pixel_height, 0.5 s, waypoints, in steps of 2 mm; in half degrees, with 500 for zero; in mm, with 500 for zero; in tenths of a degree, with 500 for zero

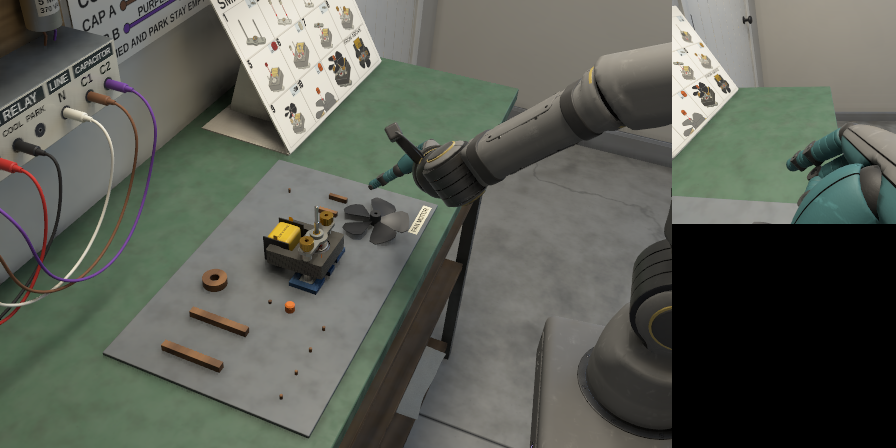R 106 613 880, -59 67 45, 60 0 80, 60, tips 13 -10 103, 13 87 104, 5 36 62. Base. Camera 1608, 2 63 77, 100 -3 0

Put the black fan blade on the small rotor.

R392172494500501500490t500510501i500494501m500500500 B500500500
